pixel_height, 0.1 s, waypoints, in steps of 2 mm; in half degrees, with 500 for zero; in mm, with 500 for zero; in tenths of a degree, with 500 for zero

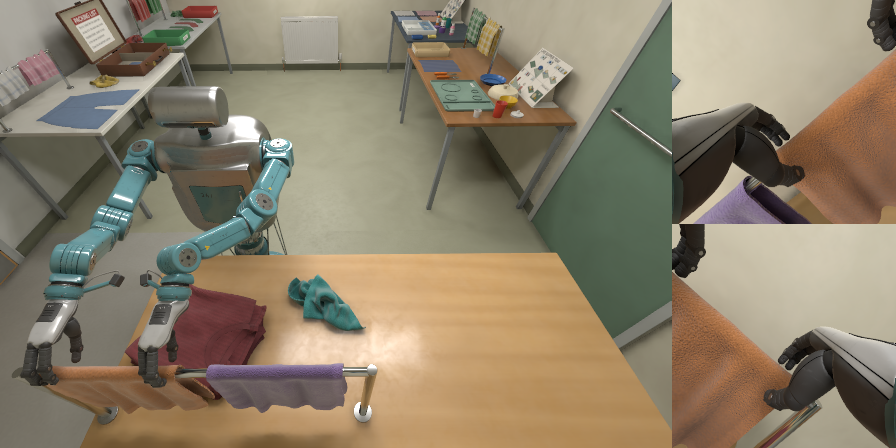R -566 655 226, 0 87 -50, 0 -50 -87, 45, tips 15 17 124, 21 77 125, 4 78 125. L -356 654 225, 0 90 -44, -1 44 90, 46, tips 15 -17 124, 21 -77 125, 4 -78 125. Base. Camera 1793, 0 72 70, 100 1 0

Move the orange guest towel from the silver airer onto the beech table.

R062366569500500500501t500499500i500501500m500500500 L164367569500500500500t500500500i500500500m500500500 B500500500
